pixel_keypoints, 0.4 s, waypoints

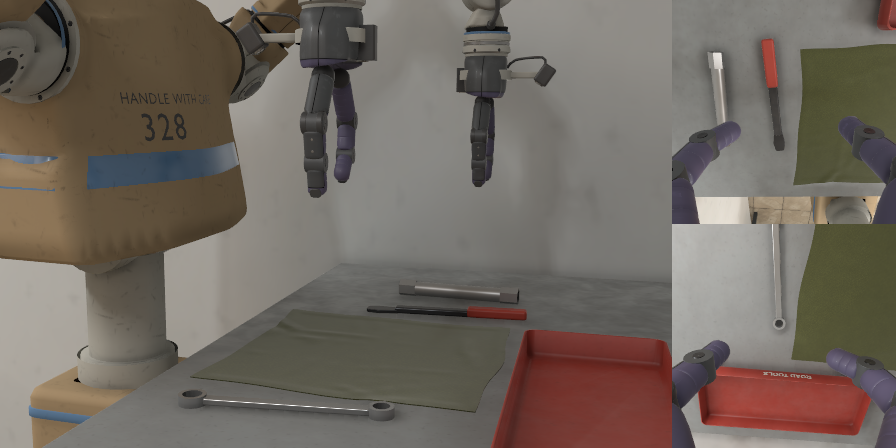R -4 -45 734, 0 99 14, 24 -14 96, 72, tips 0 -49 146, 0 39 141. L 192 -69 1048, 0 99 15, -27 14 -95, 74, tips 0 50 146, 0 -41 147. Base. Camera 286, 0 -99 -15

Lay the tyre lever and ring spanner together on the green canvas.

R473310510463513532485499490t500514488i500482489 L644340517639480529646471504t500487500i500513500 B501500500
